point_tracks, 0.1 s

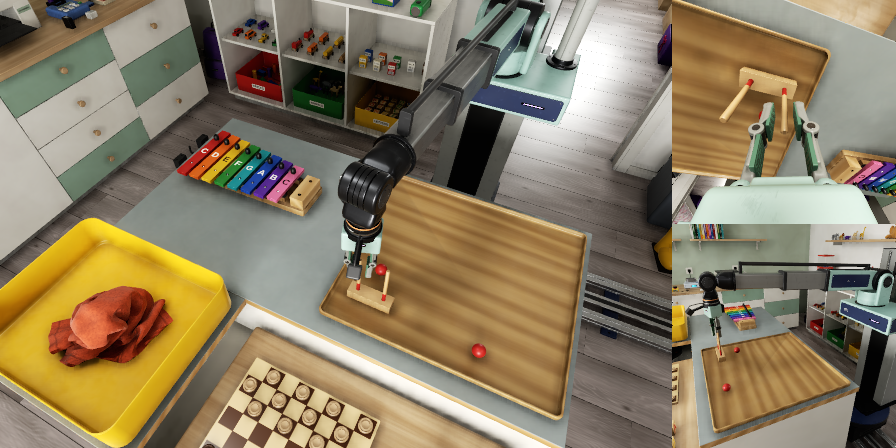R 49 89 847, 0 65 76, -99 -12 10, 24. Camera 812, 0 -65 -76
0: (361.6, 229.3, 0.755)
1: (369.6, 268.2, 0.844)
2: (348.2, 265.5, 0.849)

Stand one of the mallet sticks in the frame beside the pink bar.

0: (361.6, 229.2, 0.755)
1: (363.8, 267.4, 0.846)
2: (354.0, 266.1, 0.848)
